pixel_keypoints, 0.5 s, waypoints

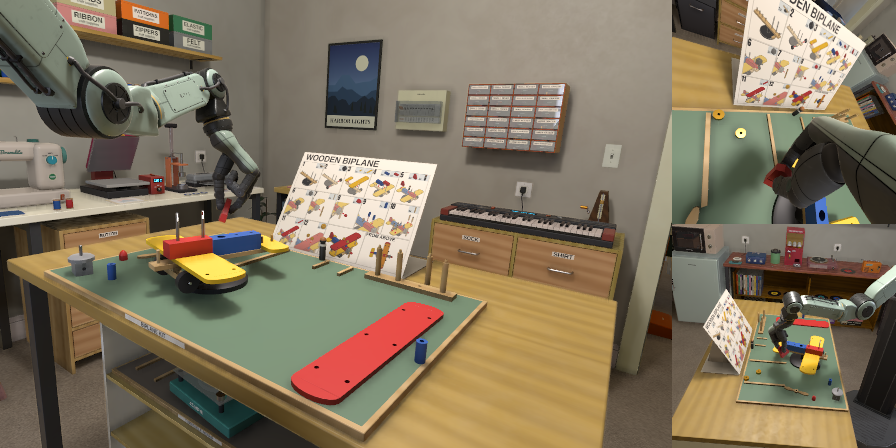R -254 -44 984, -33 94 5, 92 31 23, 0, tips 19 45 148, 21 70 150, 8 54 76, -14 51 67. Base. Camera 332, 5 -97 -22

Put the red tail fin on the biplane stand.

R420390457406466483414470472t502513496i502487495m500499501r500499501 B500500500
